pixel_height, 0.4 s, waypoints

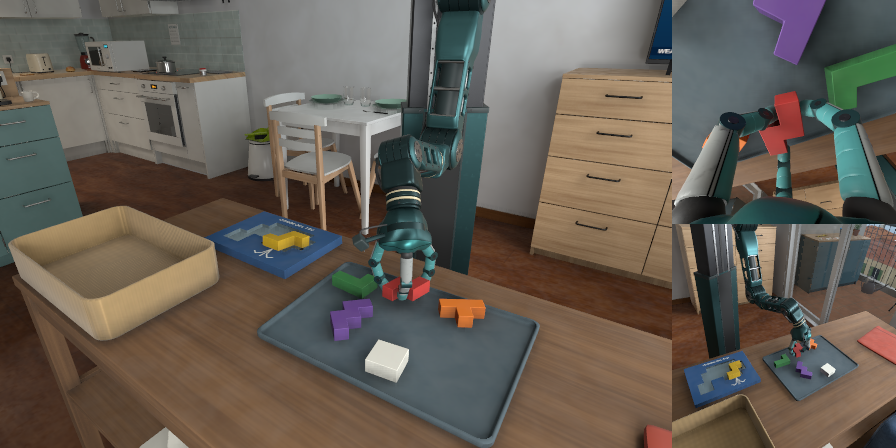R 111 438 666, 0 100 0, -1 0 100, 48, tips 0 -14 153, 24 14 154, -48 28 152. Base. Camera 475, -1 42 91, 100 2 0

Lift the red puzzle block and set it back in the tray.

R400292027500500500486t500504499i496498497m502499501
